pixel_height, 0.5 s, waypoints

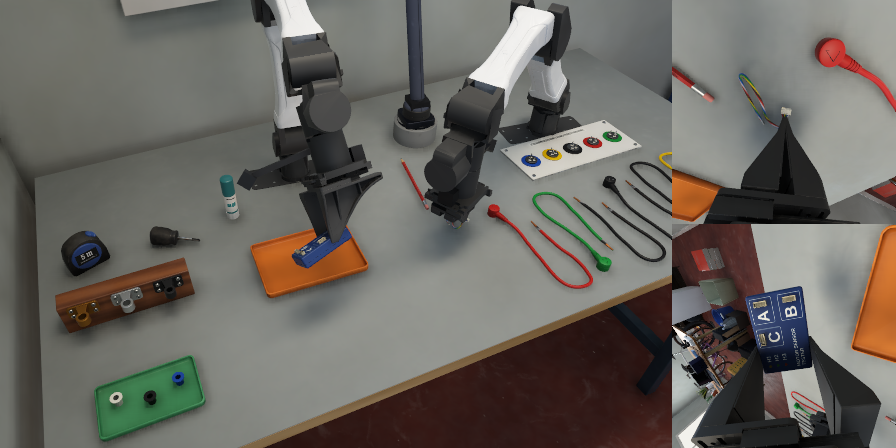R -25 585 604, 28 80 -53, -38 60 71, 54. L 233 721 786, -3 100 -5, 76 -1 -65, 0. Camera 751, -1 68 73, 100 2 0

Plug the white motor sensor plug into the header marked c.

R325233166500500500490 L471220014503499498522
